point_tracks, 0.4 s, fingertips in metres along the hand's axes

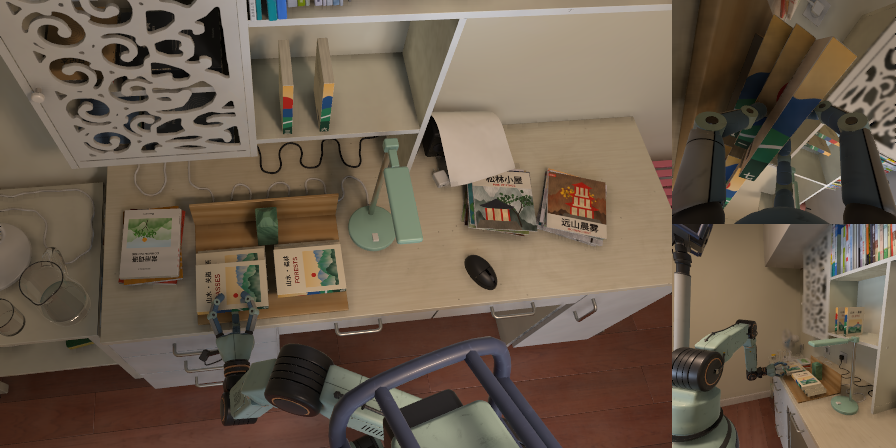R -247 183 1417, -13 -90 42, 7 -43 -90, 45, tips 0 -31 146, 26 15 147, -27 16 146. Base. Camera 1457, 8 -43 -90
0: (235.0, 348.8, 1.366)
1: (233.5, 303.6, 1.446)
2: (231.0, 295.0, 1.387)
3 thumb: (0.000, -0.031, 0.146)
4 index: (0.026, 0.015, 0.147)
5 middle: (-0.027, 0.016, 0.146)
base: (0.000, 0.000, 0.000)

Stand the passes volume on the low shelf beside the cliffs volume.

0: (235.0, 348.3, 1.367)
1: (233.2, 302.5, 1.442)
2: (231.2, 295.4, 1.394)
3 thumb: (0.000, -0.023, 0.146)
4 index: (0.019, 0.011, 0.147)
5 middle: (-0.019, 0.011, 0.146)
